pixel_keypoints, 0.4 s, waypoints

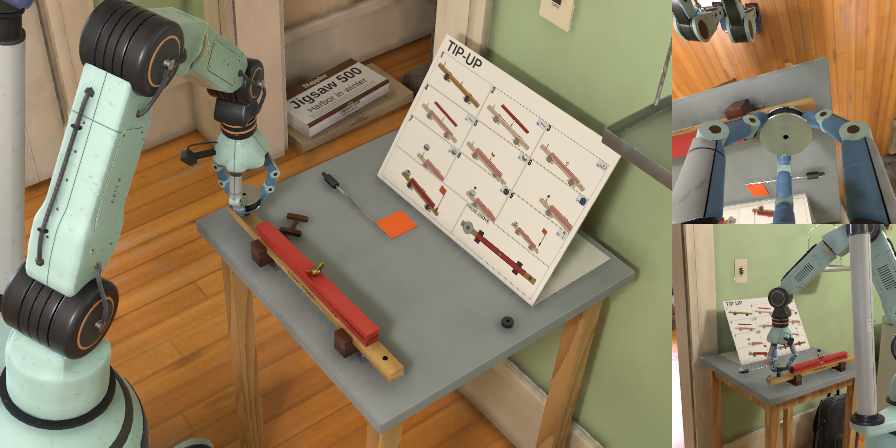R -160 -47 1788, 0 73 68, 16 -67 72, 44, tips 0 -29 147, 27 16 146, -26 15 146. Base. Camera 1274, 0 -73 -68

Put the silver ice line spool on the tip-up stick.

R405389506404488505413450507t500499500i501501500m499501500
